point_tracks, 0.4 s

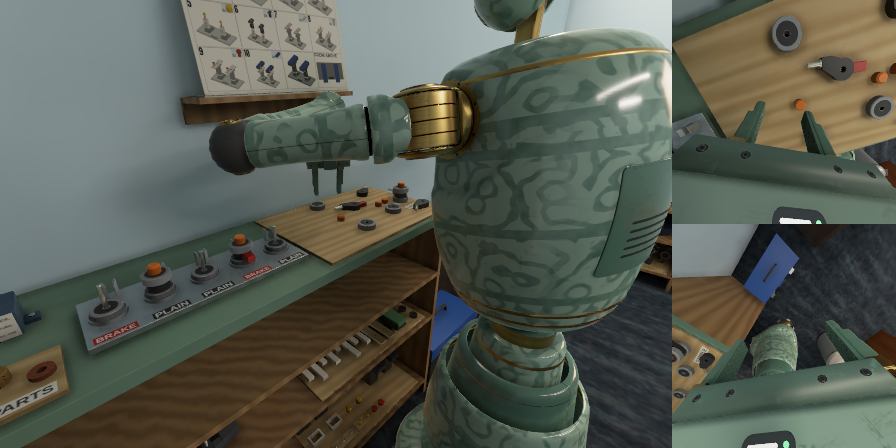R 536 -273 1076, 3 92 40, 99 -7 9, 110. L -23 -95 883, -1 83 56, 98 -9 16, 52. Base. Camera 371, -2 -92 -40
0: (501.6, 103.2, 1.028)
1: (476.6, 142.3, 1.070)
2: (513.5, 140.6, 1.082)
10: (326.5, 146.3, 0.817)
11: (339.4, 187.3, 0.889)
12: (313.6, 189.3, 0.878)
base: (0.000, 0.000, 0.000)

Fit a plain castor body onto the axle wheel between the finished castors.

0: (501.7, 103.3, 1.029)
1: (476.7, 142.3, 1.070)
2: (513.5, 140.7, 1.082)
10: (346.4, 144.8, 0.900)
11: (358.2, 183.9, 0.963)
12: (334.4, 185.1, 0.957)
